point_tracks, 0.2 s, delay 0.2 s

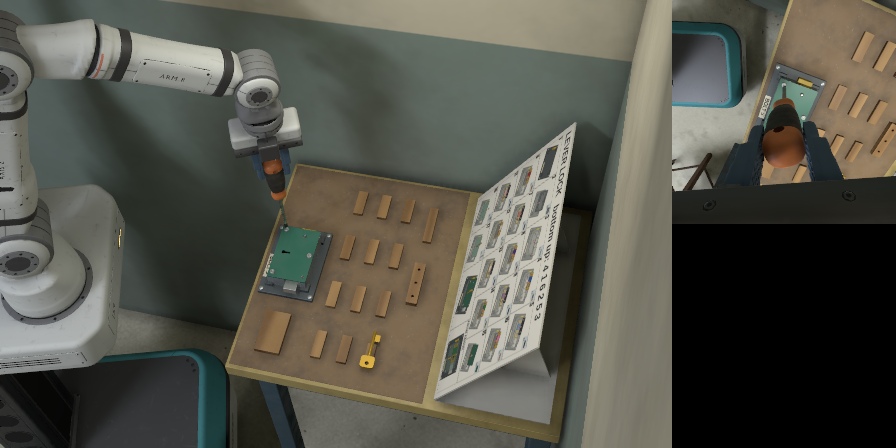R -106 -94 1659, 8 55 83, 98 -20 4, 32. Base. Camera 1544, -8 -55 -83
0: (262.5, 121.9, 1.559)
1: (257.1, 170.5, 1.658)
2: (287.6, 164.4, 1.660)
base: (0.000, 0.000, 0.000)

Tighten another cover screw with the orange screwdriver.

0: (263.3, 126.1, 1.569)
1: (267.0, 171.8, 1.668)
2: (278.9, 170.5, 1.668)
